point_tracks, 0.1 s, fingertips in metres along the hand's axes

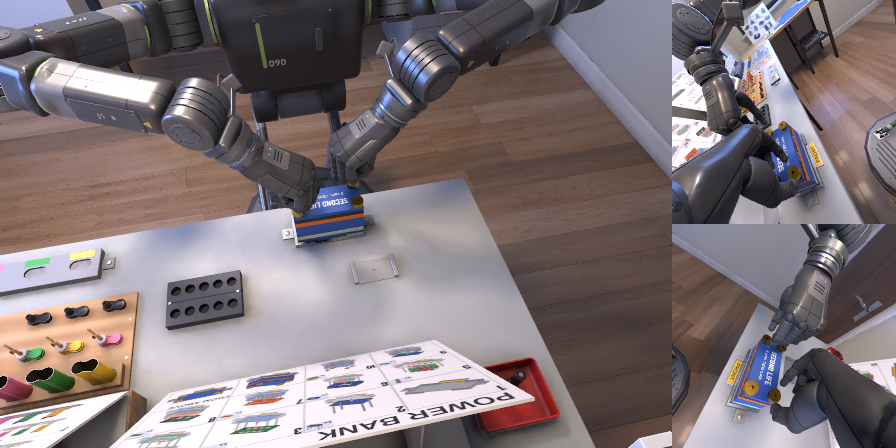R -68 -37 702, 3 58 82, 100 2 -5, 14, tips 15 26 124, 15 68 125, 7 43 73, -10 40 66, -22 39 58. L 28 -86 734, 4 58 81, 95 -27 15, 15, tips 15 -26 125, 15 -68 126, 6 -44 73, -10 -41 65, -22 -39 59. Base. Camera 669, -3 -58 -82
0: (285.4, 148.9, 0.604)
1: (284.1, 200.6, 0.702)
2: (304.6, 201.0, 0.701)
3 thumb: (0.015, 0.026, 0.124)
4 index: (0.015, 0.068, 0.125)
5 middle: (0.007, 0.043, 0.073)
6 ring: (-0.010, 0.040, 0.066)
7 little: (-0.022, 0.039, 0.058)
10: (350.6, 120.4, 0.636)
11: (360.8, 171.2, 0.737)
12: (341.7, 176.4, 0.731)
13 thumb: (0.015, -0.026, 0.125)
14 index: (0.015, -0.068, 0.126)
15 middle: (0.006, -0.044, 0.073)
16 ring: (-0.010, -0.041, 0.065)
17 little: (-0.022, -0.039, 0.059)
base: (0.000, 0.000, 0.000)

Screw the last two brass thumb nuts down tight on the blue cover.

0: (286.2, 149.2, 0.604)
1: (284.9, 203.3, 0.700)
2: (304.9, 198.6, 0.704)
4 index: (0.015, 0.067, 0.125)
5 middle: (0.007, 0.043, 0.074)
7 little: (-0.022, 0.039, 0.060)
10: (351.4, 120.0, 0.637)
11: (359.5, 169.1, 0.740)
12: (343.5, 178.3, 0.729)
15 middle: (0.006, -0.044, 0.074)
16 ring: (-0.010, -0.040, 0.066)
17 little: (-0.021, -0.040, 0.059)
